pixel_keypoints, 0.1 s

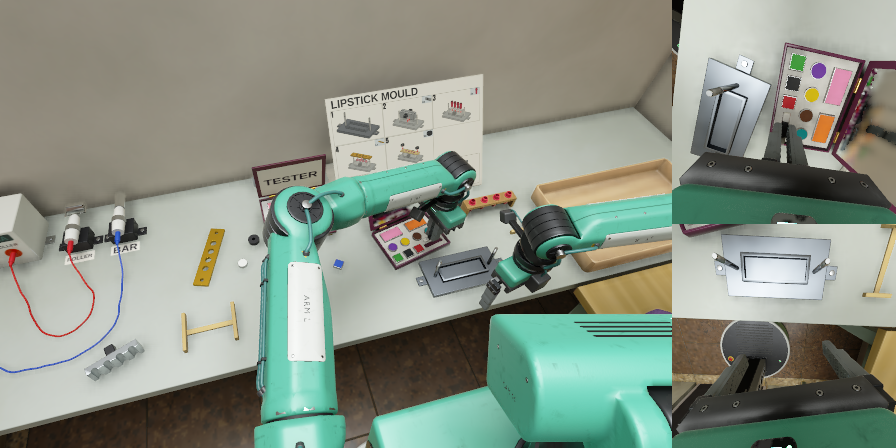R 357 140 866, -1 61 79, 89 -36 28, 110. L 239 23 1024, -1 61 79, -47 -70 54, 8. Base. Camera 886, 0 -61 -80

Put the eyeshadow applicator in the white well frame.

R690552499645618500693580499 L609468520595510517601519521 B500500500
